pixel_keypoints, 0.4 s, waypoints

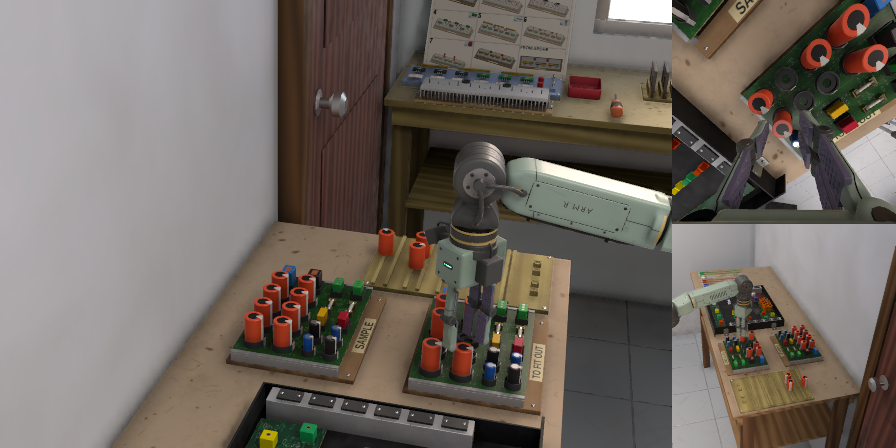R 182 155 1362, -3 90 43, 81 -23 54, 38. Base. Camera 809, 3 -90 -43

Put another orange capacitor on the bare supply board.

R599476593581589589605572591 B500500500
